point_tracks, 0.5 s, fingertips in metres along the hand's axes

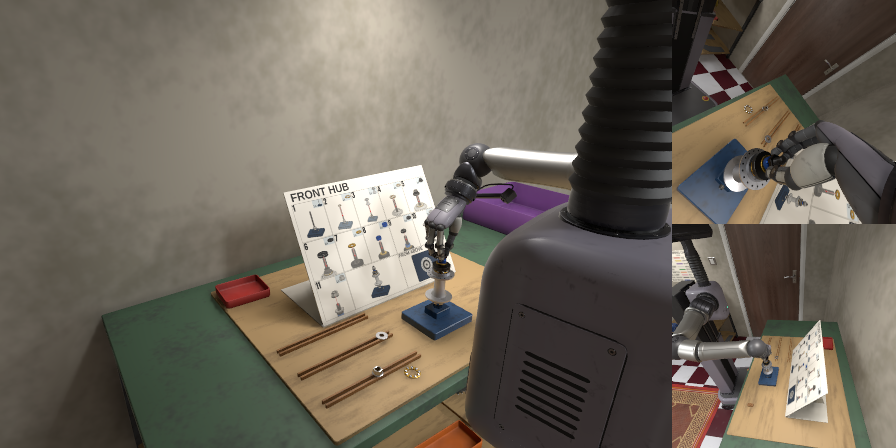R 218 60 866, 1 93 38, -81 23 -54, 10, tips 11 27 105, 20 50 106, 5 49 105, -8 36 47. Base. Camera 549, -1 -93 -37
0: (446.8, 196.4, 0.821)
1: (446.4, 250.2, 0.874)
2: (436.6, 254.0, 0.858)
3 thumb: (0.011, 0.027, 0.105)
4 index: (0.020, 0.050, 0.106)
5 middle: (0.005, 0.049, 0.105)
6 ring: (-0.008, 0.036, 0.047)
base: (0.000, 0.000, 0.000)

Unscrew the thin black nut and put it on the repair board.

0: (446.8, 195.6, 0.821)
1: (439.8, 249.5, 0.874)
2: (443.7, 253.7, 0.856)
3 thumb: (0.015, 0.040, 0.101)
4 index: (0.019, 0.042, 0.103)
5 middle: (0.005, 0.044, 0.103)
